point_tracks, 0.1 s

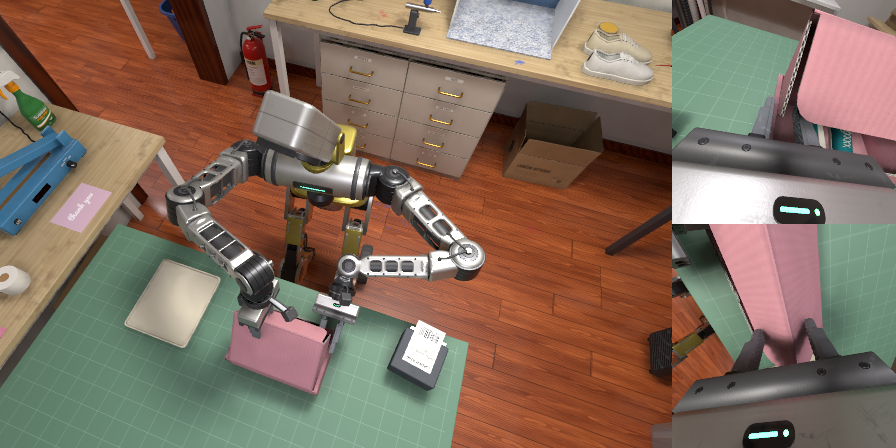R -175 234 891, -7 64 76, -32 71 -63, 57. L -25 306 933, -30 95 -9, -95 -28 14, 26. Base. Camera 1917, 0 -48 -88
0: (257.5, 295.7, 0.800)
1: (268.8, 306.6, 0.916)
2: (254.6, 334.7, 0.867)
10: (339.0, 298.6, 0.944)
11: (316.4, 341.9, 0.936)
12: (333.7, 347.9, 0.930)
base: (0.000, 0.000, 0.000)

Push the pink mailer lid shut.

0: (257.3, 296.2, 0.800)
1: (268.5, 307.3, 0.916)
2: (254.4, 335.0, 0.868)
10: (339.8, 296.6, 0.944)
11: (317.1, 339.9, 0.937)
12: (334.5, 345.9, 0.930)
